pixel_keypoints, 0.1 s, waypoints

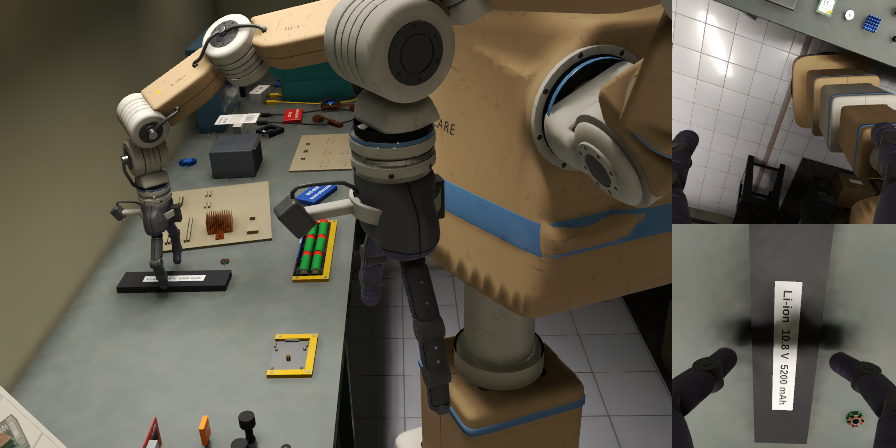R -316 85 1398, 7 89 46, 8 -46 88, 70, tips 0 -44 146, 0 43 147. L 52 90 588, 8 89 46, -29 -42 86, 126, tips 0 75 146, 0 -74 147. Base. Camera 730, -8 -88 -46

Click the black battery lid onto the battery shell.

R325487503330588505342554501t500501500i500498500 L557465500533598500599750500 B500500500
